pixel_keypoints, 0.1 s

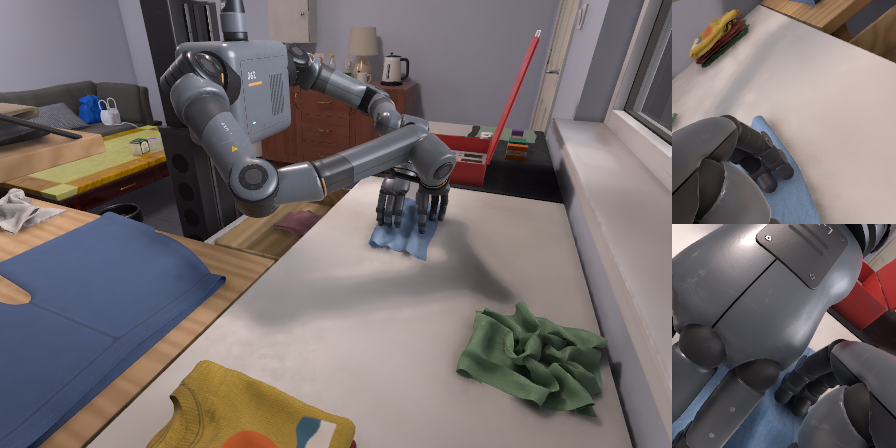R 223 -8 914, 1 88 48, 40 -44 80, 54, tips 17 11 124, 27 82 125, 6 82 125, -16 83 121. L 136 -22 940, -1 88 47, 39 -43 82, 53, tips 17 -12 124, 27 -82 125, 6 -82 125, -16 -83 121. Base. Camera 1199, 0 -88 -47

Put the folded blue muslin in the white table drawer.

R593430502584507502590486502t500500500i500500500m500500500r500500500 L555421502555478505547497498t500500500i500500500m500500500r500500500 B500500500
